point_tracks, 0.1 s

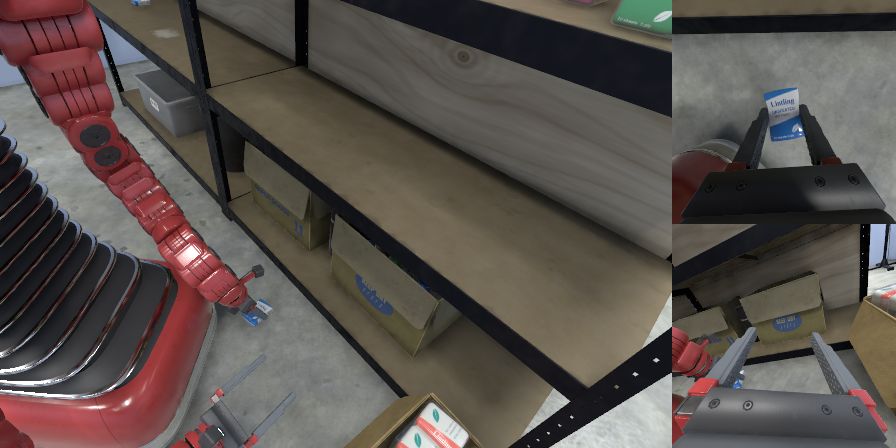R -119 301 697, 64 -44 62, 65 74 -14, 80. L -222 244 1020, 21 48 85, 72 51 -46, 43. Camera 1028, 6 -72 -69
0: (221.6, 428.0, 0.623)
1: (257.6, 357.8, 0.705)
2: (290.1, 399.5, 0.690)
10: (238.0, 296.3, 0.918)
11: (263.6, 316.3, 1.006)
12: (249.6, 302.4, 1.035)

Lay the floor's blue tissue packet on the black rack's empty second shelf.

0: (221.5, 428.0, 0.623)
1: (257.6, 357.8, 0.705)
2: (290.0, 399.5, 0.690)
10: (243.6, 286.7, 0.889)
11: (269.6, 311.1, 0.970)
12: (257.9, 295.3, 1.005)
